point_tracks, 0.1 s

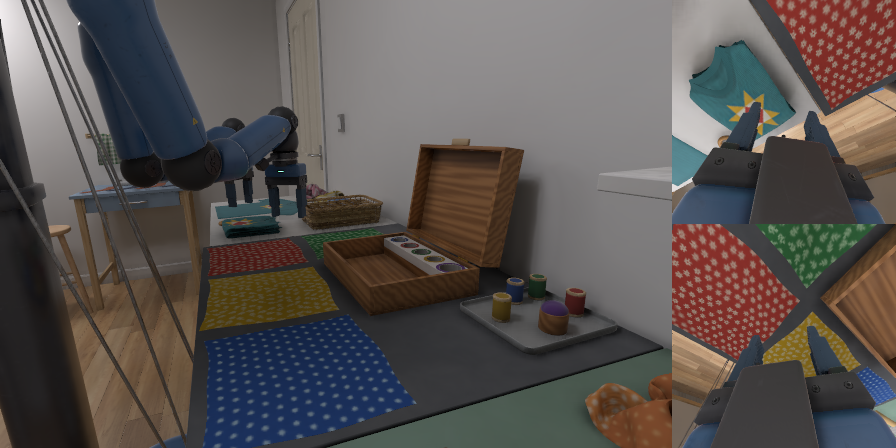R -122 -31 967, 4 97 24, 94 4 -34, 64. L -309 -74 1220, 4 97 24, -48 23 -84, 64. Base. Camera 332, -4 -97 -24
0: (284.2, 164.2, 0.938)
1: (273.3, 210.6, 0.981)
2: (302.6, 211.6, 0.953)
10: (236.0, 162.9, 1.190)
11: (230.5, 202.6, 1.184)
12: (248.6, 197.9, 1.255)
base: (0.000, 0.000, 0.000)

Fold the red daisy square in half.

0: (276.0, 166.8, 0.939)
1: (265.3, 213.5, 0.977)
2: (294.5, 213.8, 0.958)
10: (238.2, 165.5, 1.172)
11: (231.8, 205.5, 1.170)
12: (251.8, 201.3, 1.231)
